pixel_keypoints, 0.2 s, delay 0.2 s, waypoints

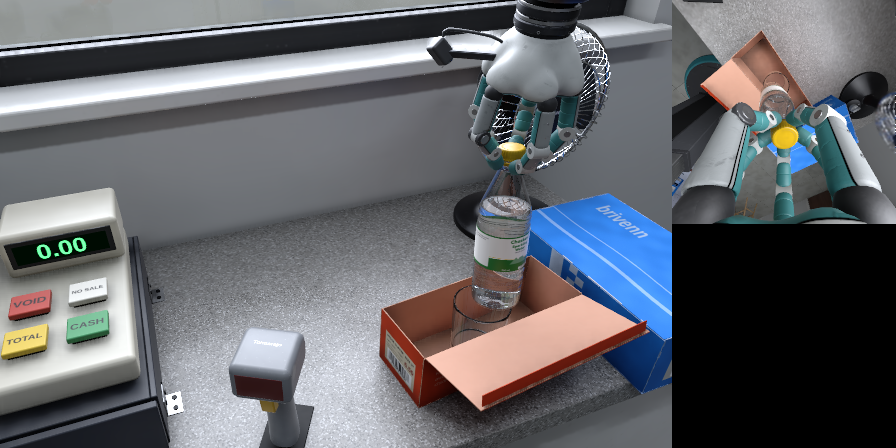R 204 -80 645, -2 77 63, 90 -27 35, 22, tips 0 -19 145, 18 -6 144, 12 16 145, -12 15 145, -18 -5 144. Camera 612, -1 -84 -55

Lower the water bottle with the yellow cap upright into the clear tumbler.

R697247496663399501682391493t500525483i467512473m479470473r525473471l533508474
